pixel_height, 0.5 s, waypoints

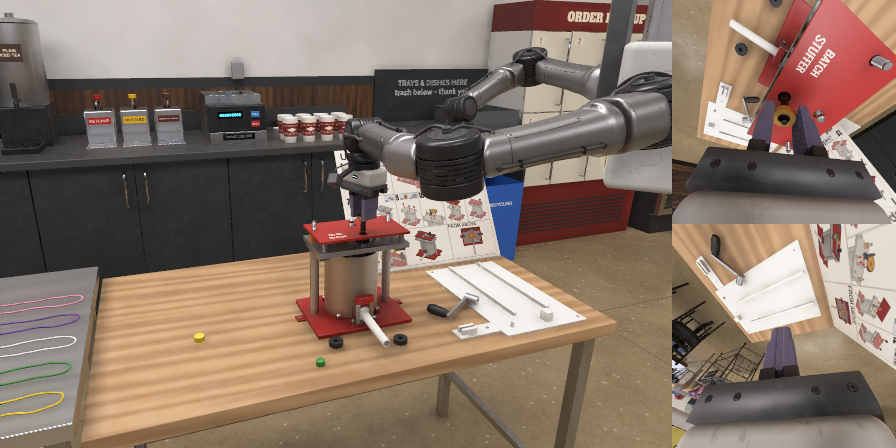R 355 331 1429, 1 96 -28, -8 28 96, 0. L 65 350 1096, 2 100 0, -64 1 77, 25. Base. Camera 631, 0 33 95, 100 -1 0

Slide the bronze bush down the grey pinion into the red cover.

R459170301 L363227245500500500489
